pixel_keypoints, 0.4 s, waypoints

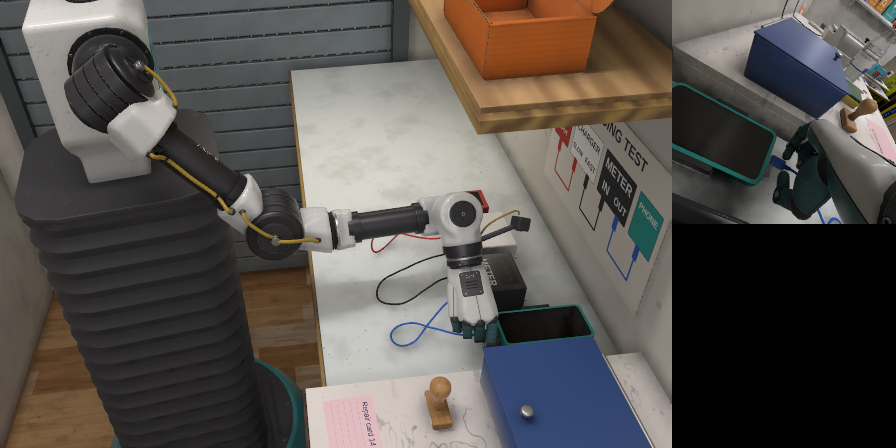R 253 195 1124, 17 76 62, 5 63 -78, 8, tips 14 30 107, 18 61 109, 7 45 62, -10 43 56, -22 42 50. Base. Camera 907, -4 -77 -63

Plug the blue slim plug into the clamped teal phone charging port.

R637596501638661499640676503t501502500i500500499m500499511r500498507l500498505 B500500500
